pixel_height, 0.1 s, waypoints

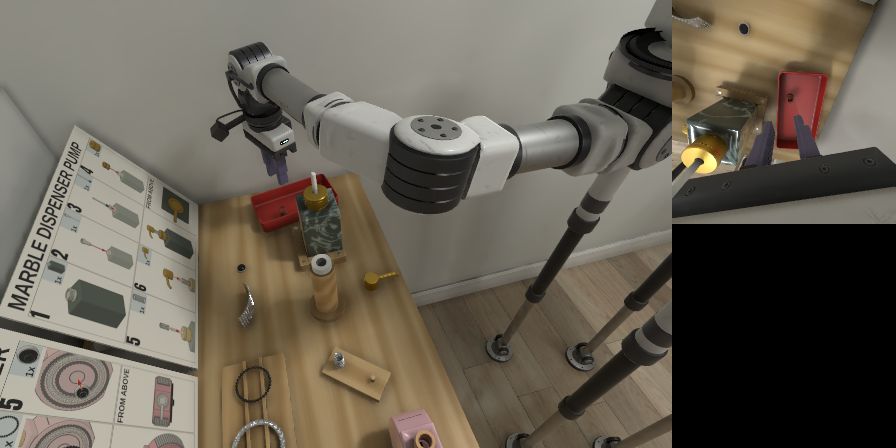R -150 499 606, 1 100 0, -65 1 76, 28. Base. Camera 644, -4 74 68, 100 6 0

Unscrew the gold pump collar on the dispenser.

R292165195501586500536 B500500500
